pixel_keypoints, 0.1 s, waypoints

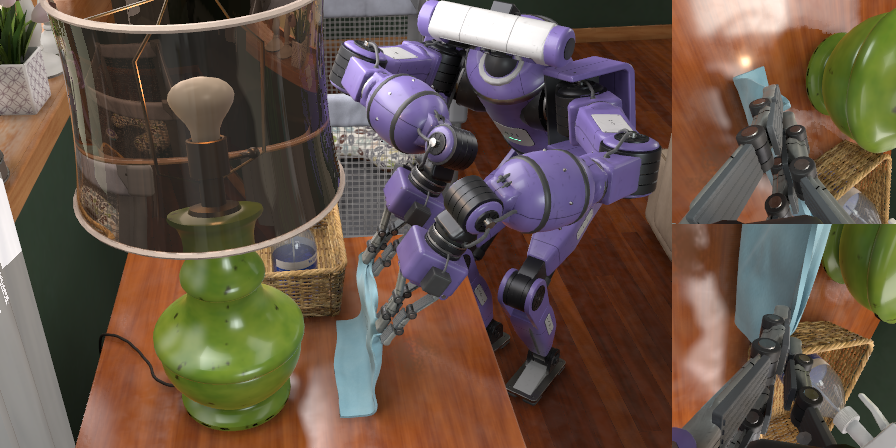R 67 57 1458, -51 75 43, -86 -40 -33, 3. L 79 158 1298, -50 75 43, -86 -39 -32, 0. Camera 1652, -2 -84 -54

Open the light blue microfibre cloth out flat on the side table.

R591493512558570511546561510 L610589514560662511572670513
